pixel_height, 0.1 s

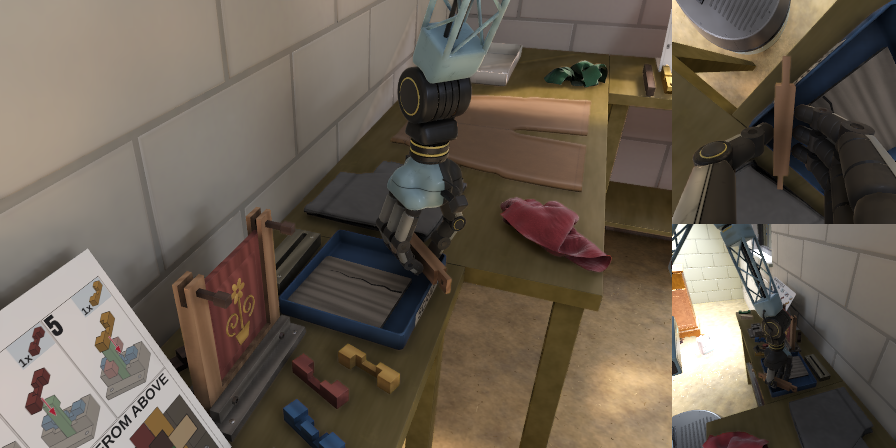R 138 545 808, 0 100 0, -94 0 -34, 24, tips 0 -26 176, 30 22 178, 0 22 178, -30 23 178. Camera 603, -1 52 85, 100 1 0

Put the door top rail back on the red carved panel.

R420249059500500500490t500504500i500494500m500494500r500495500
